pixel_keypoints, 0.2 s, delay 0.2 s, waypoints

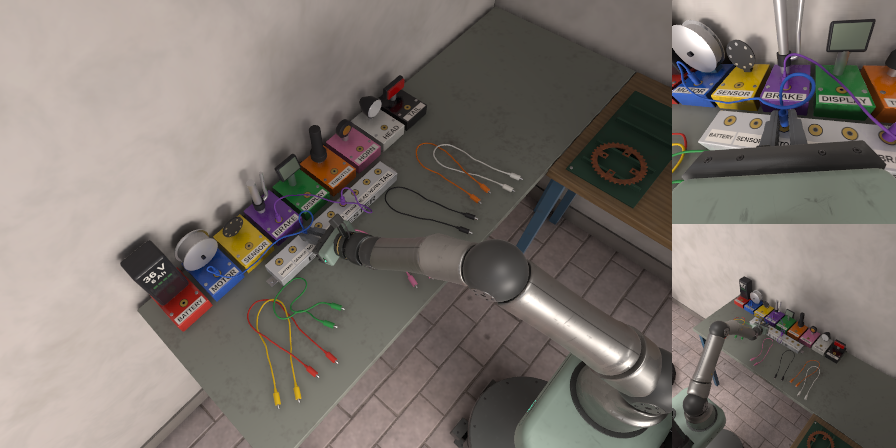R -76 25 1215, -75 -19 64, 53 -75 39, 12. Camera 1117, -7 -50 -86

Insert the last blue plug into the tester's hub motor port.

R506536520470527521475517518
